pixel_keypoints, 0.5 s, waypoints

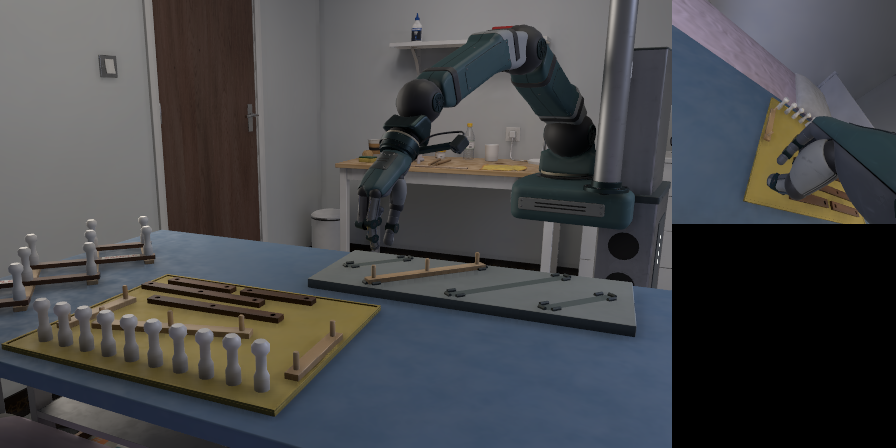R 71 24 895, 1 98 22, -69 16 -71, 8, tips 15 31 124, 15 63 126, 6 44 74. Base. Camera 1127, -1 -98 -22

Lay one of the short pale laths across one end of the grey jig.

R546407499550520497541523501t500500500i500501500m500500500 B657513601
